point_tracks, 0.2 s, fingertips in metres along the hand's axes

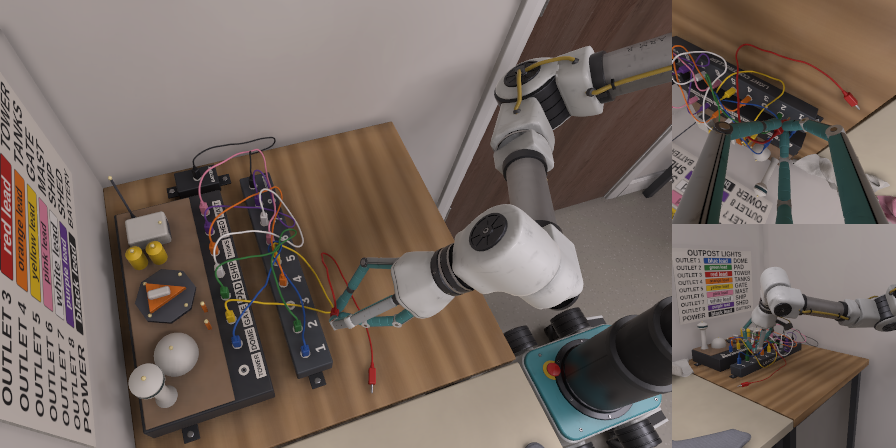R 8 136 727, -62 38 69, 14 92 -38, 4, tips 0 -11 199, 3 2 198, -10 6 199. Base. Camera 802, 5 -51 -86
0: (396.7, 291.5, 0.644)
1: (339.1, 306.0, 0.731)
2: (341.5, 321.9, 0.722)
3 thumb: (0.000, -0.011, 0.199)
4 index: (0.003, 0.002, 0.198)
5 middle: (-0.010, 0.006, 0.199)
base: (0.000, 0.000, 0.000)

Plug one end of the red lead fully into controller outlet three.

0: (389.4, 296.3, 0.662)
1: (333.7, 310.4, 0.748)
2: (337.8, 322.9, 0.744)
3 thumb: (0.000, 0.000, 0.195)
4 index: (0.001, 0.000, 0.197)
5 middle: (0.003, -0.008, 0.193)
